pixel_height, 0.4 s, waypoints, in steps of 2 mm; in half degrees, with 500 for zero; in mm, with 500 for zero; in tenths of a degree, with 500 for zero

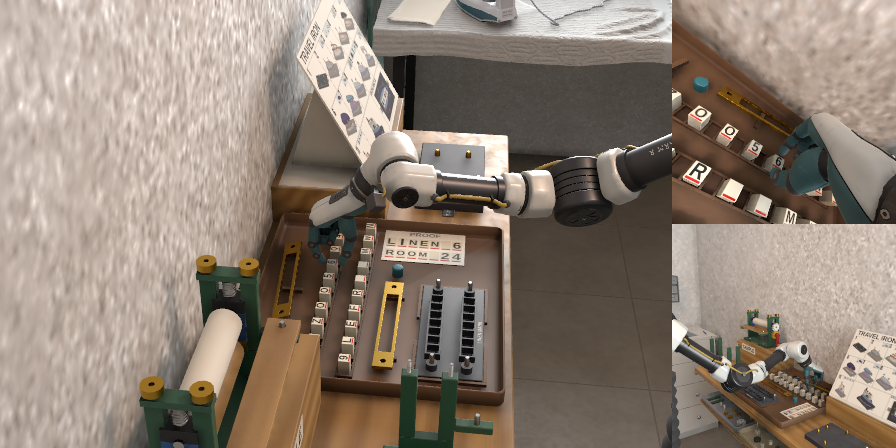R -14 966 1404, 1 100 0, -99 1 14, 9, tips 15 30 125, 16 65 126, 6 43 74, -10 40 66, -22 39 59. Base. Camera 1874, 0 54 84, 100 1 0

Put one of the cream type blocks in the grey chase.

R330262448500499501491t500506499i500494499m500500501r500500499l500500500 B500499500
